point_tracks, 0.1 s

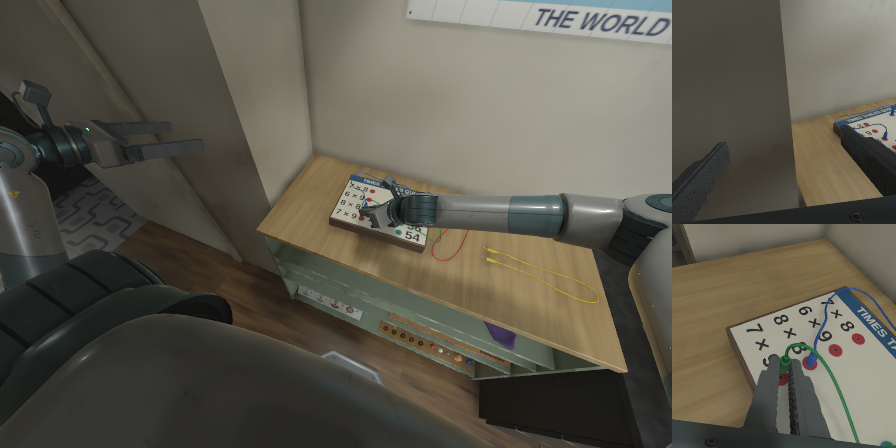R 96 -43 750, -39 -4 92, 83 -45 33, 11. L -366 -208 528, 57 -38 73, 80 45 -39, 128. Base. Camera 1471, 0 -60 -80
0: (385.2, 209.8, 0.639)
1: (360.1, 212.1, 0.745)
2: (367.4, 208.2, 0.755)
10: (114.2, 140.2, 0.440)
11: (197.5, 144.7, 0.500)
12: (163.8, 125.8, 0.557)
base: (0.000, 0.000, 0.000)

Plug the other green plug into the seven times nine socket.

0: (385.1, 210.3, 0.641)
1: (361.4, 211.8, 0.748)
2: (366.2, 209.3, 0.755)
10: (114.1, 140.2, 0.440)
11: (197.5, 144.7, 0.499)
12: (163.7, 125.7, 0.556)
